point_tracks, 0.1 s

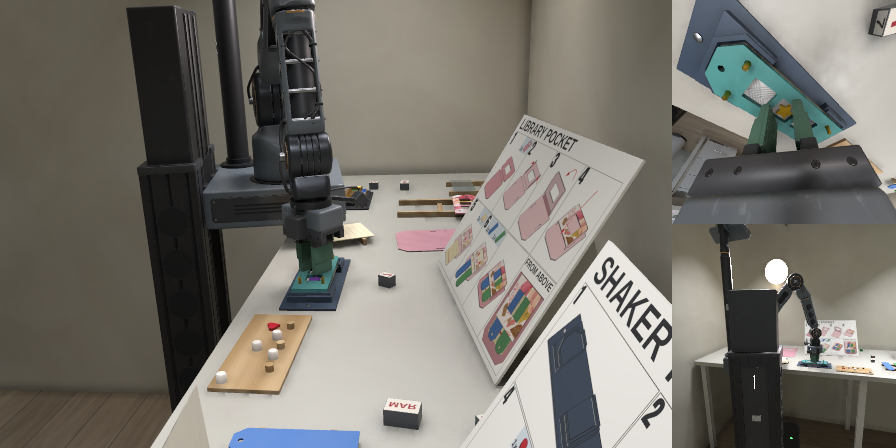R -35 68 1057, 6 96 28, 72 16 -68, 22. Base. Camera 401, -5 -96 -28
0: (309.7, 194.5, 1.023)
1: (305.9, 260.3, 1.071)
2: (323.1, 265.3, 1.043)
base: (0.000, 0.000, 0.000)

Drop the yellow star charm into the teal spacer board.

0: (309.7, 194.5, 1.023)
1: (303.6, 259.6, 1.075)
2: (325.5, 266.0, 1.039)
